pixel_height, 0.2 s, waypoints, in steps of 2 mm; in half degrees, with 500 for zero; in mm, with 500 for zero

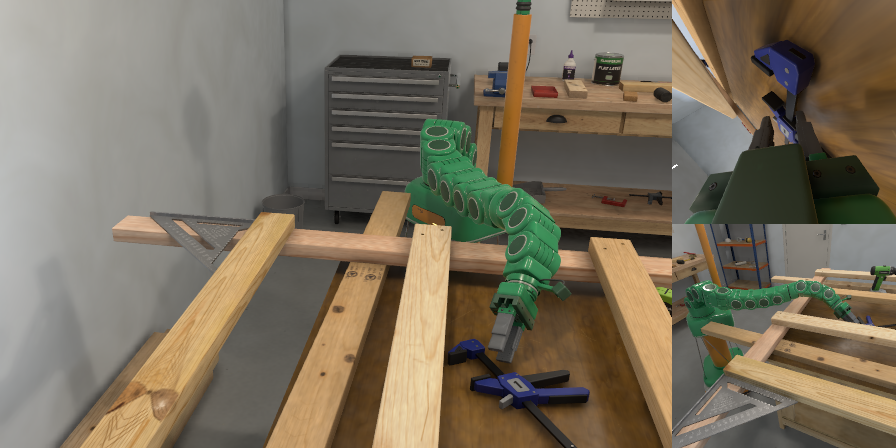R 312 704 1054, -41 56 -72, 50 80 34, 34. Camera 1608, 0 39 92, 100 0 0

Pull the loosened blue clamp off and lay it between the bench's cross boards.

R504339457504500498500
